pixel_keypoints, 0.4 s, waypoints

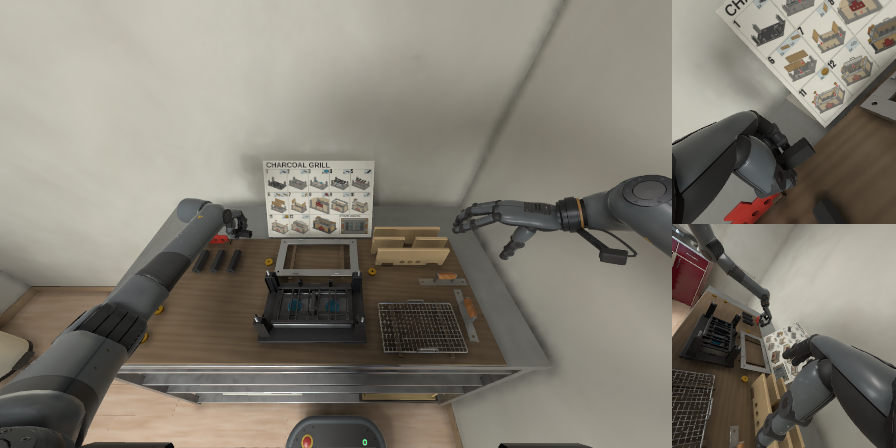R 334 37 514, -26 57 78, -82 -55 13, 96, tips 17 -13 122, 29 106 123, 6 107 125, -18 107 121. L -364 31 842, -1 71 71, -17 70 -70, 25, tips 17 -27 123, 25 -68 124, 6 -68 124, -14 -42 57. Base. Head 0 45. Camera 693, 0 -71 -71

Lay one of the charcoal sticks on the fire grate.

R692474500667544500621502500t500500500 L390462408398506424405498412t501486496i499508498m500507498r500501501 B500500500 E500501
